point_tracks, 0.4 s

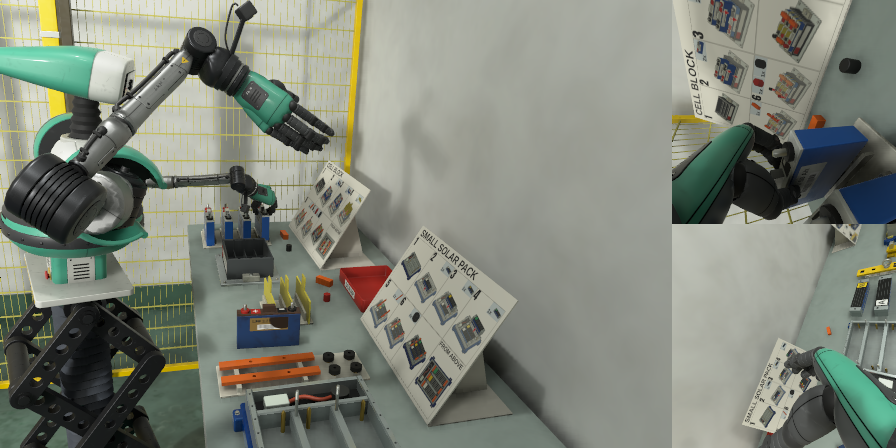R -48 -196 959, 60 15 78, 53 66 -53, 96, tips 15 -12 123, 21 106 124, 4 106 125, -13 107 122, -28 104 102. L -264 -44 1904, -24 49 84, -96 3 -29, 21, tips 16 -27 124, 24 -63 125, 6 -63 126, -10 -42 57, -22 -41 52. Base. Camera 700, 7 -94 -33
0: (261.6, 92.3, 0.865)
1: (293.1, 97.9, 0.990)
2: (325.3, 133.1, 0.929)
3: (0.015, -0.012, 0.123)
4: (0.021, 0.106, 0.124)
5: (0.004, 0.106, 0.125)
6: (-0.013, 0.107, 0.122)
7: (-0.028, 0.104, 0.102)
10: (265.9, 192.9, 1.804)
11: (256.0, 211.0, 1.898)
12: (267.3, 210.7, 1.910)
13: (0.016, -0.027, 0.124)
14: (0.024, -0.063, 0.125)
15: (0.006, -0.063, 0.126)
16: (-0.010, -0.042, 0.057)
17: (-0.022, -0.041, 0.052)
base: (0.000, 0.000, 0.000)

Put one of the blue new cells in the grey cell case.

0: (261.2, 92.4, 0.864)
1: (292.8, 97.9, 0.989)
2: (325.0, 133.2, 0.927)
10: (263.6, 164.9, 1.737)
11: (255.6, 184.9, 1.834)
12: (263.1, 184.8, 1.842)
13: (0.018, -0.056, 0.114)
14: (0.022, -0.050, 0.121)
15: (0.006, -0.049, 0.119)
16: (-0.010, -0.042, 0.056)
17: (-0.021, -0.042, 0.051)
